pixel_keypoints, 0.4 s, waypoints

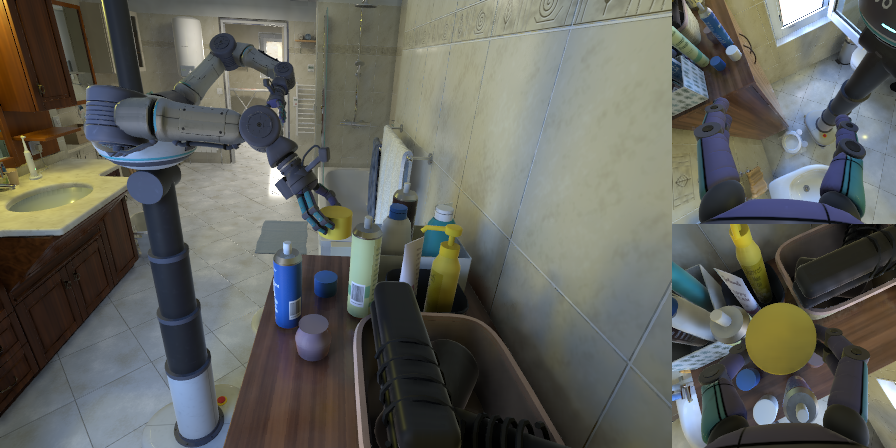R -5 -8 547, 62 78 8, -37 38 -85, 45, tips 0 -30 96, 8 27 97, -8 27 97. L -192 -295 1005, -21 89 -39, -88 0 47, 83, tips 0 50 96, 8 -49 97, -8 -49 97. Camera 441, 4 -91 -42

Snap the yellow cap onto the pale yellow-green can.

R452385509506468498494485522t500516498i500487498m500487498 L444298500
